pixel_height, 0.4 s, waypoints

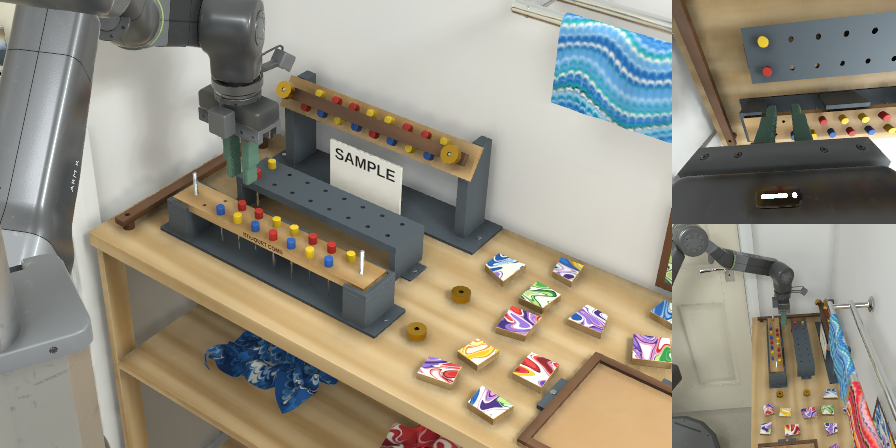R -128 844 1343, 0 100 0, 78 0 -62, 20. Camera 944, 0 57 82, 100 -1 0

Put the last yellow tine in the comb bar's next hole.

R267148094500500500500
